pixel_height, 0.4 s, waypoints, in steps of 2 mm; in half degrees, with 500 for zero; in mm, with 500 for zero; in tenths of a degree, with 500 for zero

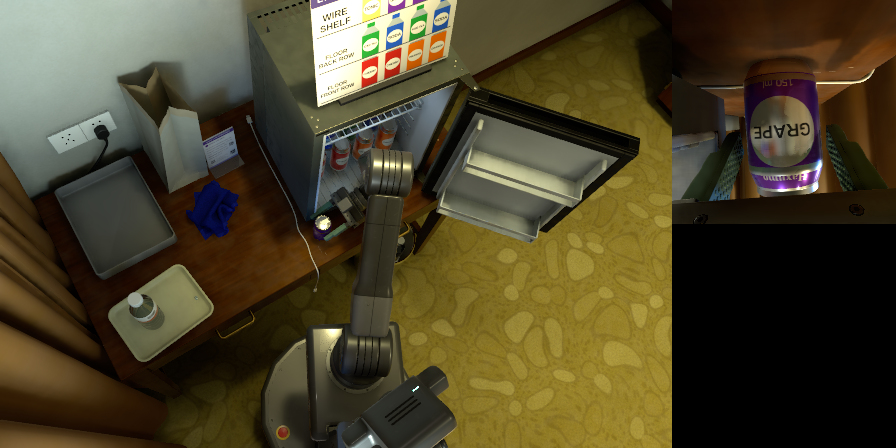R 90 1524 621, -78 40 -48, 53 0 -85, 65. Base. Camera 2343, 8 92 38, 100 -9 0

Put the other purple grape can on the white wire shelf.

R320226410499500500481 B500500500
